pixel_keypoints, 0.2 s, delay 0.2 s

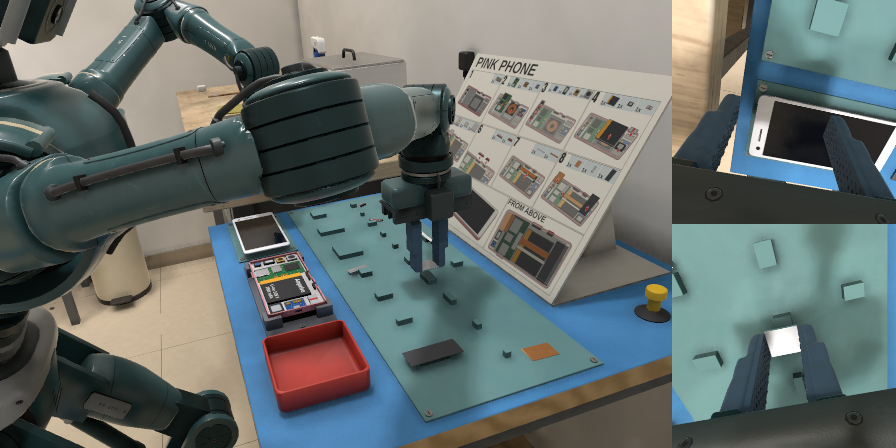R 128 49 713, 9 91 40, 95 -20 25, 24. L -115 -76 949, 9 91 41, 31 36 -88, 66. Base. Camera 376, -9 -91 -40

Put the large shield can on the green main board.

R539401505532528505557519504 B500500500
